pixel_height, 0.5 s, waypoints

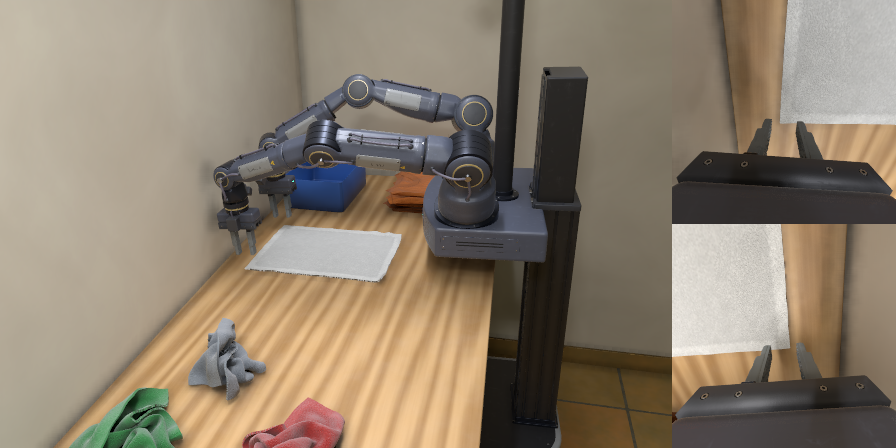R -211 753 1754, 8 100 -2, -95 8 31, 35. L -293 752 1504, 8 100 -2, 95 -8 -30, 35. Base. Camera 809, -2 41 91, 100 5 0

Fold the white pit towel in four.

R283224015500500500503 L249262015500500500503
